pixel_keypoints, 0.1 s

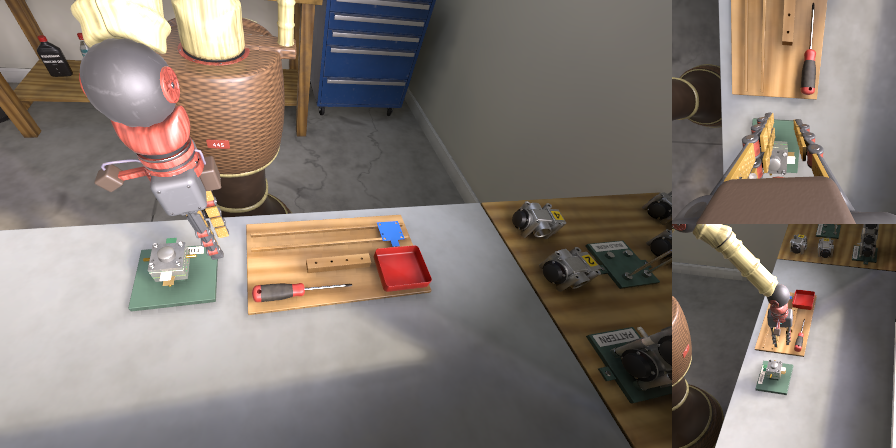R -210 27 537, -1 61 79, 29 76 -58, 32. Camera 601, 13 -62 -77

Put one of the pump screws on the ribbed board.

R328432527349495511351519529
